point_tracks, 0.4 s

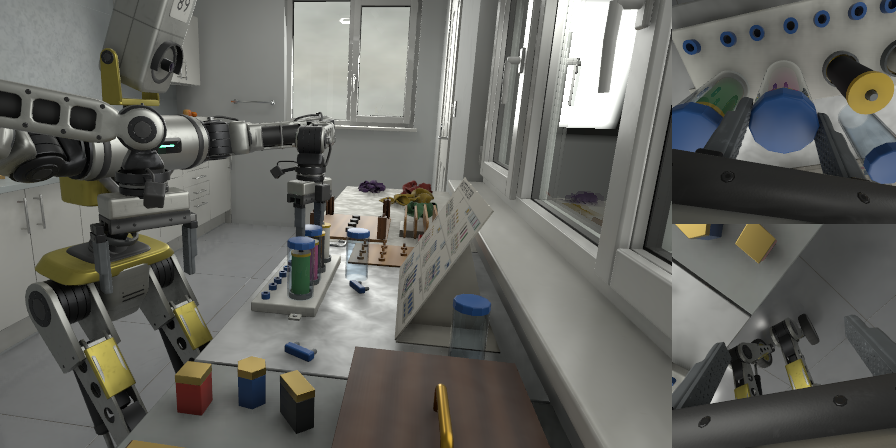R -271 73 664, -3 97 24, -72 14 -68, 110. L -62 16 1060, -3 97 24, 54 -19 82, 58. Base. Camera 420, 3 -97 -24
0: (143.6, 192.0, 0.635)
1: (191.1, 264.0, 0.708)
2: (101.7, 283.6, 0.621)
10: (309.3, 178.8, 1.031)
11: (318.1, 226.8, 1.092)
12: (298.2, 233.5, 1.028)
base: (0.000, 0.000, 0.000)

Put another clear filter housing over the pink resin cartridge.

0: (143.8, 192.1, 0.635)
1: (191.3, 264.1, 0.708)
2: (101.9, 283.8, 0.620)
10: (310.0, 179.4, 1.032)
11: (323.4, 230.2, 1.068)
12: (294.5, 231.0, 1.053)
